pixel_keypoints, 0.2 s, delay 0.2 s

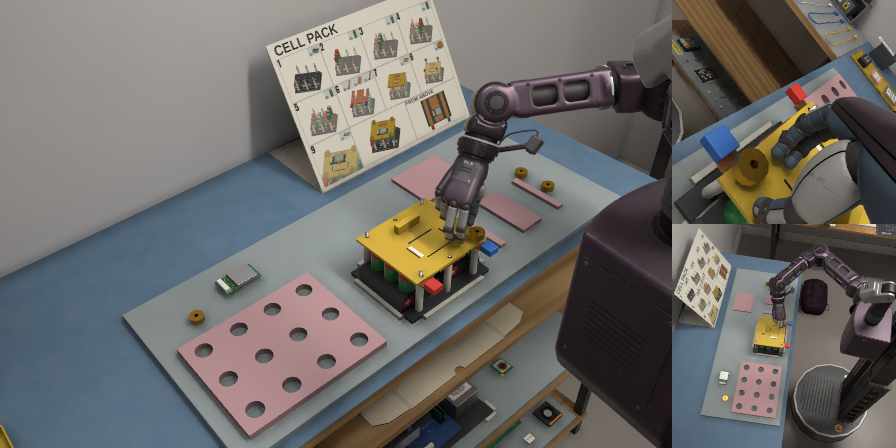R 206 7 1120, 5 77 64, -56 55 -62, 32, tips 13 17 104, 20 61 105, 5 62 105, -8 34 54, -18 33 48. Base. Camera 1708, -4 -76 -65

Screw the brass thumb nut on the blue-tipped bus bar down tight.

R663428479662505482647534479t500500500i500500500m500500500r500499501l501499502 B500500500
